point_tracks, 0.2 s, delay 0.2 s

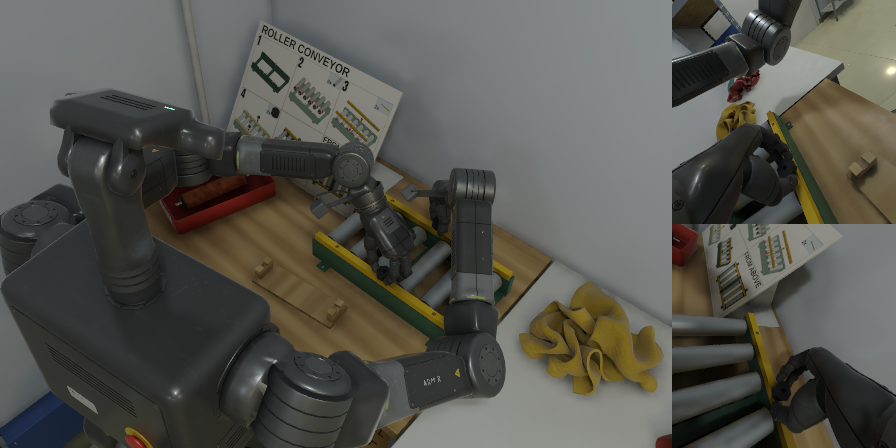R 211 -2 1296, -1 69 73, -2 -73 69, 27, tips 15 27 123, 24 69 125, 6 68 125, -10 41 58, -22 40 52. L 90 91 1206, -1 68 73, -70 -53 48, 20, tips 17 -30 124, 24 -64 125, 5 -66 125, -10 -41 57, -22 -41 51. Base. Camera 1026, 1 -68 -73
0: (446.8, 178.5, 1.208)
1: (440.4, 230.4, 1.280)
2: (437.2, 213.7, 1.312)
3: (0.015, 0.027, 0.123)
4: (0.024, 0.069, 0.125)
5: (0.006, 0.068, 0.125)
6: (-0.010, 0.041, 0.058)
7: (-0.022, 0.040, 0.052)
10: (387.3, 228.1, 1.117)
11: (374.8, 264.9, 1.215)
12: (390.4, 276.8, 1.196)
13: (0.017, -0.030, 0.124)
14: (0.024, -0.064, 0.125)
15: (0.005, -0.066, 0.125)
16: (-0.010, -0.041, 0.057)
17: (-0.022, -0.041, 0.051)
base: (0.000, 0.000, 0.000)

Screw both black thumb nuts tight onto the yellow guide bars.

0: (448.0, 178.4, 1.209)
1: (448.7, 227.2, 1.287)
2: (431.0, 215.9, 1.307)
3: (0.015, 0.029, 0.124)
4: (0.023, 0.069, 0.125)
5: (0.006, 0.067, 0.125)
6: (-0.010, 0.040, 0.065)
7: (-0.021, 0.039, 0.060)
10: (388.7, 227.7, 1.119)
11: (383.8, 265.6, 1.215)
12: (384.2, 275.8, 1.198)
13: (0.016, -0.048, 0.117)
14: (0.022, -0.053, 0.122)
15: (0.005, -0.057, 0.122)
16: (-0.010, -0.043, 0.056)
17: (-0.021, -0.041, 0.051)
